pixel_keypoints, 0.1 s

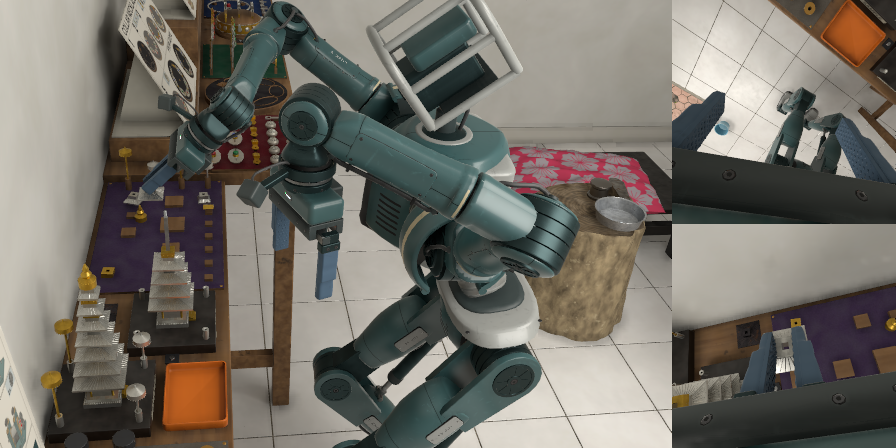R -336 -74 1377, -74 60 28, -13 -55 83, 17. L -45 51 986, -7 85 52, -50 -48 72, 110. Base. Camera 923, 6 -83 -55

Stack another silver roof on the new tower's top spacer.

R369363464321432469322424460 L469436500 B500500500
